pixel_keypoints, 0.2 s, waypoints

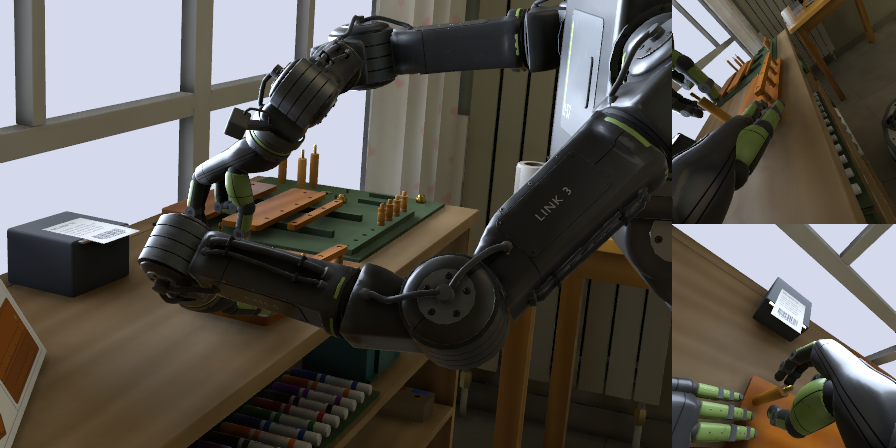R -143 19 1356, -5 96 26, -84 -19 51, 30, tips 14 24 124, 24 69 125, 6 70 125, -10 40 65, -21 39 59. L -122 159 1278, -2 89 45, -25 44 -86, 31, tips 56 -104 74, 27 -146 92, 4 -152 103, -18 -144 99, -39 -122 87. Base. Camera 469, 6 -96 -26

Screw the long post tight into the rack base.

R387372499399517499371508498t501500500i500500500m500499500r500500500l500500500 L392543497389693496400669488t500500501i500504506m501522517r500499498l500498497 B500500500
